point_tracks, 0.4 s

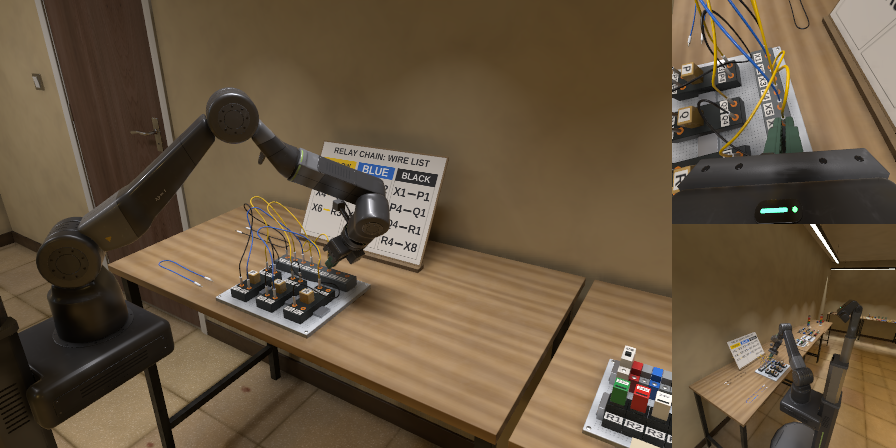R -11 99 1322, -41 52 75, 72 -31 62, 5. Base. Camera 677, -5 -92 -39
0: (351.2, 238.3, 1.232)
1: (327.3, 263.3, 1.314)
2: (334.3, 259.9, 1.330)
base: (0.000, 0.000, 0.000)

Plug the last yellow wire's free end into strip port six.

0: (351.3, 243.6, 1.238)
1: (328.2, 268.0, 1.321)
2: (333.9, 265.2, 1.333)
